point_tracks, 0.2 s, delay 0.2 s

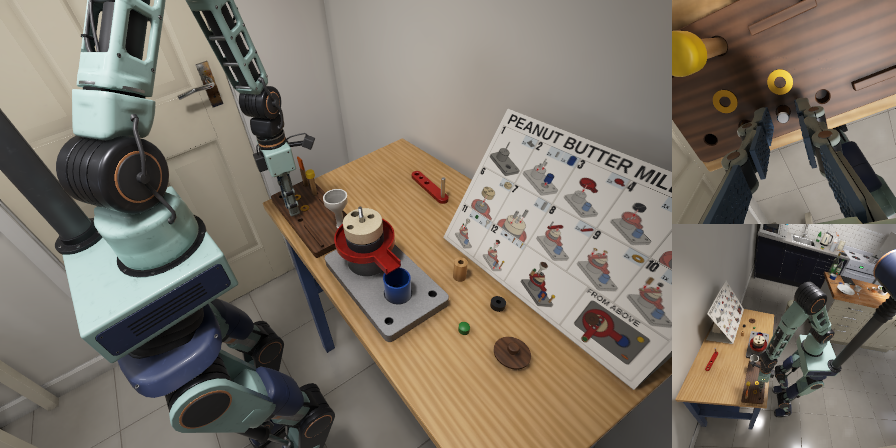R -116 -52 975, 15 73 66, 38 58 -72, 26. Base. Camera 640, -16 -73 -67
0: (278.6, 164.5, 0.896)
1: (287.7, 198.4, 0.992)
2: (292.9, 208.0, 0.958)
base: (0.000, 0.000, 0.000)

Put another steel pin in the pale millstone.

0: (278.4, 165.4, 0.897)
1: (288.8, 200.8, 0.987)
2: (292.1, 206.6, 0.967)
